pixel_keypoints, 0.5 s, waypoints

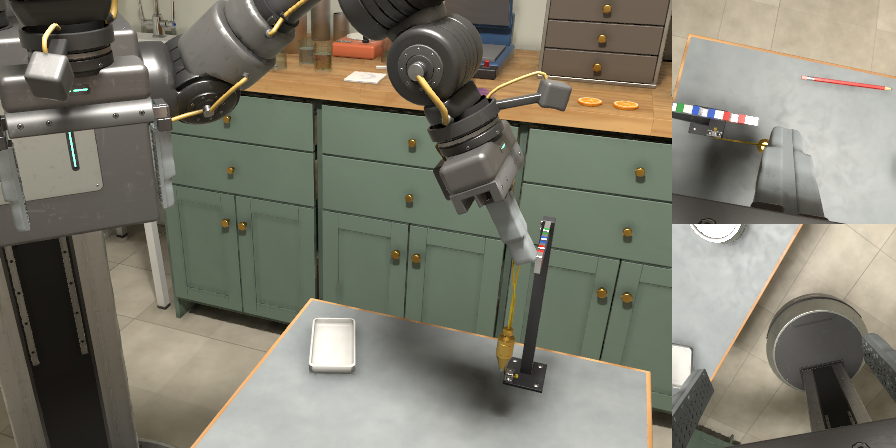R -210 -18 596, 0 90 44, -92 17 -36, 110. L 186 26 679, 45 87 22, -39 41 -82, 0. Camera 555, 0 -90 -44

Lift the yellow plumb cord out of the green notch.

R238263501 L580381609584538629597529619
